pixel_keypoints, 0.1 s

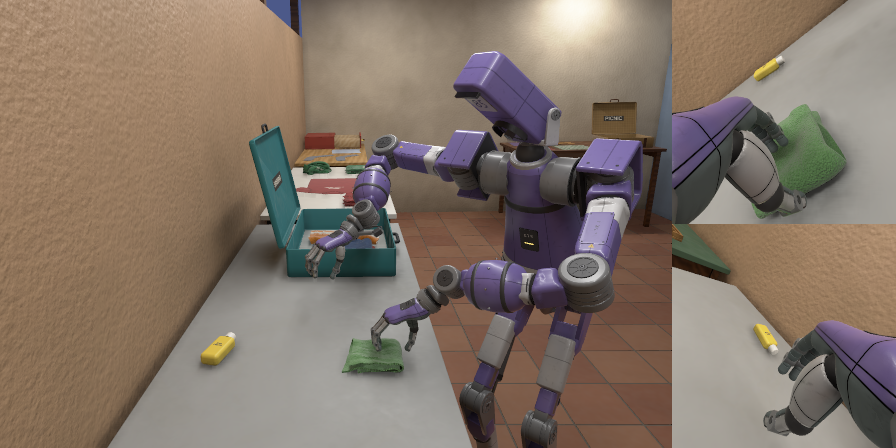R -35 147 1422, -24 96 12, -83 -14 -54, 47, tips 15 16 124, 21 77 125, 4 78 125, -13 79 122. L 147 304 1226, -13 95 29, 99 14 -2, 58, tips 15 -11 124, 21 -84 125, 4 -85 125, -13 -85 122. Base. Camera 683, -2 -96 -28

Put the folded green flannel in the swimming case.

R497515500497574502476571498t500500500i500500500m500500500r500500500 L564618503574686503540679503t500503500i500500501m500500500r500500500 B500500500
